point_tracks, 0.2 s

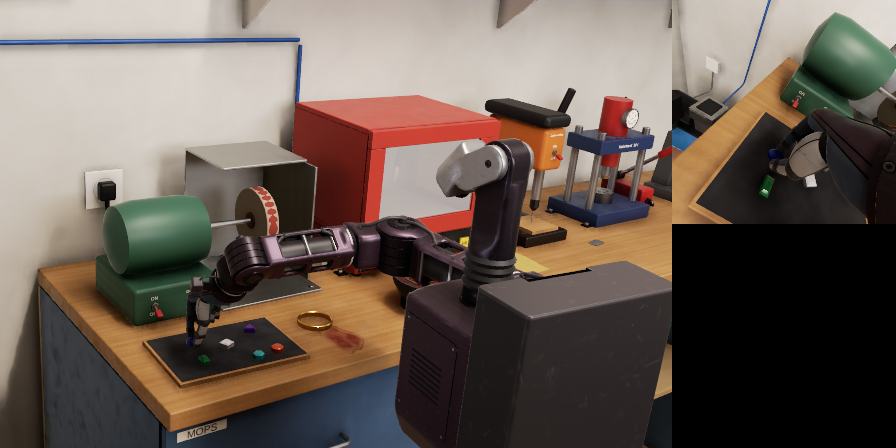R -244 194 1470, -23 95 22, -53 -31 79, 3, tips 12 27 105, 13 50 106, 6 36 58, -9 34 52, -18 34 46. Base. Camera 733, 8 -94 -33
0: (207.3, 270.3, 1.443)
1: (196.0, 338.4, 1.461)
2: (190.6, 332.7, 1.479)
3: (0.012, 0.027, 0.105)
4: (0.013, 0.050, 0.106)
5: (0.006, 0.036, 0.058)
6: (-0.009, 0.034, 0.052)
7: (-0.018, 0.034, 0.046)
base: (0.000, 0.000, 0.000)

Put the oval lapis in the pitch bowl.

0: (221.7, 256.9, 1.450)
1: (210.7, 324.7, 1.468)
2: (205.2, 320.1, 1.483)
3: (0.013, 0.034, 0.103)
4: (0.014, 0.043, 0.104)
5: (0.005, 0.036, 0.058)
6: (-0.009, 0.034, 0.051)
7: (-0.017, 0.034, 0.046)
